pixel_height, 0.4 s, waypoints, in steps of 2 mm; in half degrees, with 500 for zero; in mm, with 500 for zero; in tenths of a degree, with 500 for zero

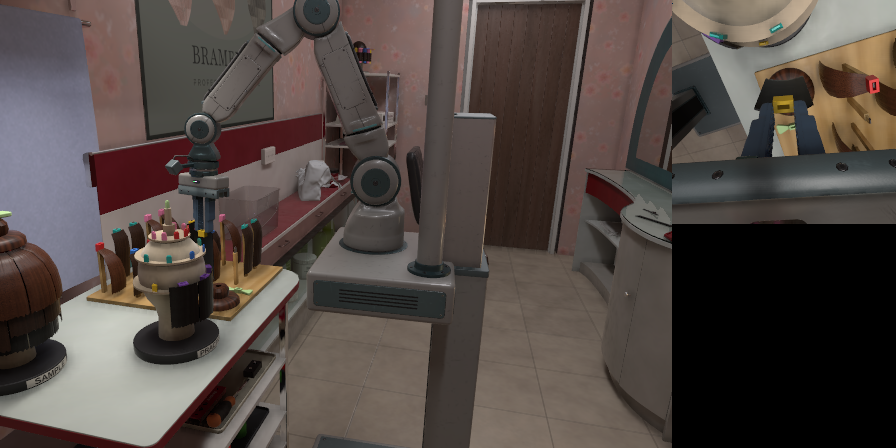R -302 323 1115, -3 100 -6, -90 0 44, 18. Base. Camera 1355, 0 27 96, 100 -2 0

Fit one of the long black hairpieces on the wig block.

R204239502499488500494 B500500500
